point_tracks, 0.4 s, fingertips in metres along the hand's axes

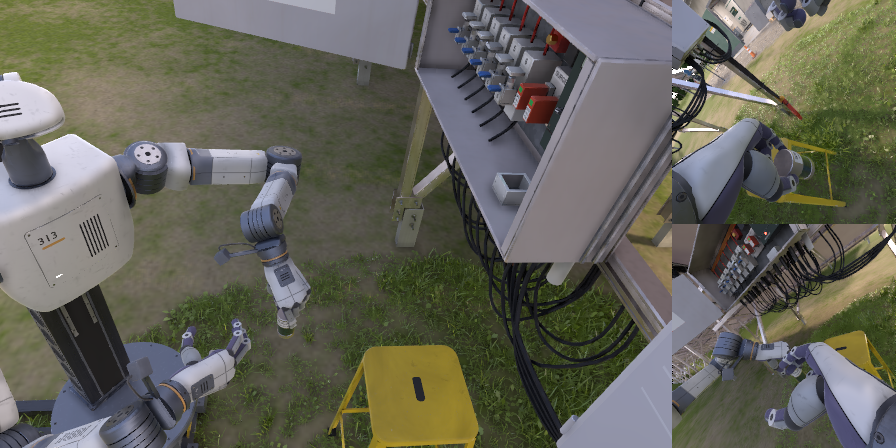R -223 196 852, -18 -46 87, 98 -5 17, 63, tips 15 8 125, 24 86 126, 6 85 125, -10 40 66, -21 39 60. L -111 204 1036, -1 70 71, -53 -61 59, 21, tips 15 -22 124, 15 -71 125, 6 -45 63, -10 -42 56, -22 -42 51. Base. Camera 1796, 8 -74 -67
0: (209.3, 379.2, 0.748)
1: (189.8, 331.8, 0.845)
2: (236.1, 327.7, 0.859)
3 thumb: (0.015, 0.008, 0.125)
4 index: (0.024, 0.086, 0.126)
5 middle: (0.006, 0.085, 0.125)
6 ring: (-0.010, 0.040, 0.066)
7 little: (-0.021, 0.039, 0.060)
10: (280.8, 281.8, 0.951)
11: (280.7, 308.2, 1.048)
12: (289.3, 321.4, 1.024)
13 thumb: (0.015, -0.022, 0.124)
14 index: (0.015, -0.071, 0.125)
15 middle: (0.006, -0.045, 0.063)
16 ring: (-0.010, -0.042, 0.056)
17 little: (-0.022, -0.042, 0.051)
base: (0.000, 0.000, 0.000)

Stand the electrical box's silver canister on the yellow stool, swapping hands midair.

0: (209.2, 379.1, 0.748)
1: (189.6, 331.7, 0.845)
2: (236.1, 327.6, 0.859)
5 middle: (0.006, 0.086, 0.125)
7 little: (-0.021, 0.040, 0.059)
10: (320.4, 299.2, 1.004)
11: (317.5, 325.3, 1.097)
12: (324.3, 332.5, 1.083)
13 thumb: (0.016, -0.036, 0.121)
14 index: (0.017, -0.057, 0.122)
16 ring: (-0.011, -0.042, 0.056)
17 little: (-0.021, -0.041, 0.052)
